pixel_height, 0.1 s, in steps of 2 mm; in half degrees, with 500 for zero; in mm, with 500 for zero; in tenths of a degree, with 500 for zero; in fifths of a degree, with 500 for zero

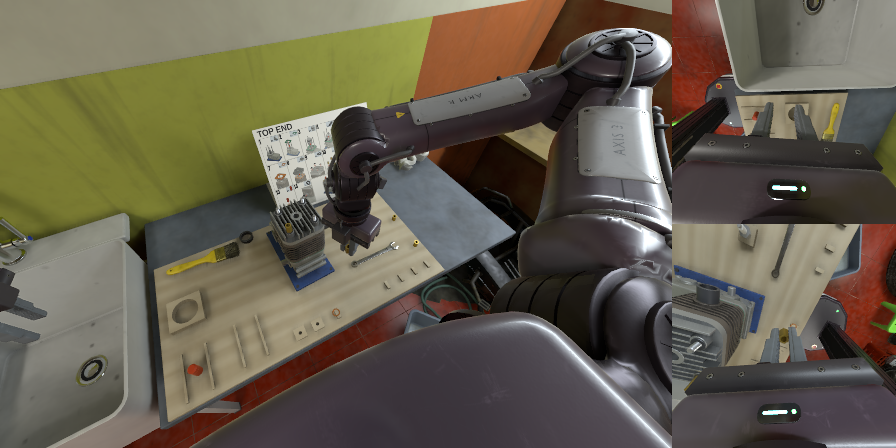R 30 491 312, -1 100 0, 82 1 -58, 12. L -517 445 127, 0 100 0, -36 0 93, 30. Base. Head -28 52. Camera 1497, 0 79 61, 100 0 0

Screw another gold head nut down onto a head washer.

R339228527500486500488 L029324526500500500500 B500500500
